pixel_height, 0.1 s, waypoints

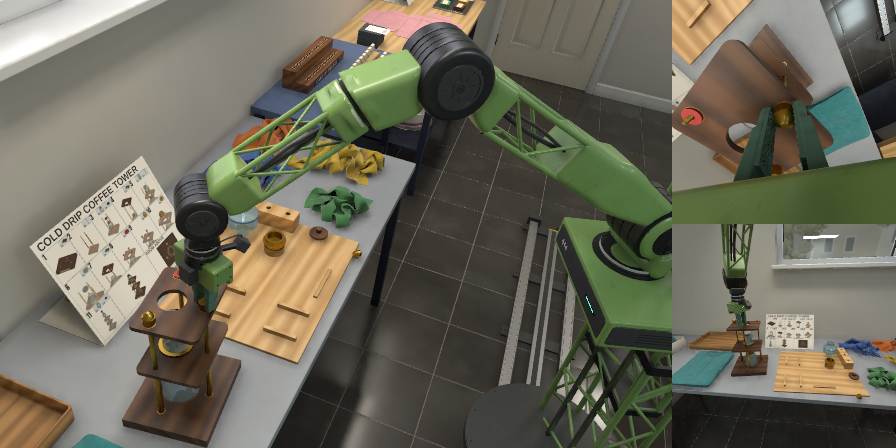R -163 872 797, 0 100 0, 76 0 -64, 22. Base. Camera 1189, 7 63 78, 99 -10 0

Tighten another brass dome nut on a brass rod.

R203305318500523500478 B500499500
